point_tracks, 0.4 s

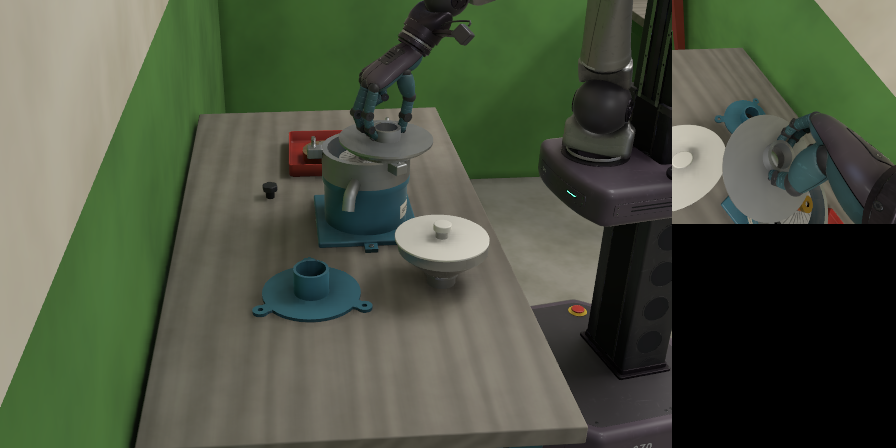R 84 -160 1432, 1 88 47, -91 20 -36, 40, tips 16 19 124, 24 75 125, 6 74 125, -10 42 56, -22 42 51. Base. Camera 784, 0 -88 -48
0: (386.5, 56.8, 1.376)
1: (401.1, 123.9, 1.443)
2: (369.2, 129.7, 1.422)
3: (0.016, 0.019, 0.124)
4: (0.024, 0.075, 0.125)
5: (0.006, 0.074, 0.125)
6: (-0.010, 0.042, 0.056)
7: (-0.022, 0.042, 0.051)
base: (0.000, 0.000, 0.000)

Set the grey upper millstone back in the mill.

0: (369.8, 37.6, 1.464)
1: (381.1, 102.3, 1.528)
2: (357.5, 105.8, 1.515)
3: (0.019, 0.058, 0.110)
4: (0.022, 0.053, 0.119)
5: (0.005, 0.055, 0.118)
6: (-0.011, 0.043, 0.055)
7: (-0.021, 0.041, 0.052)
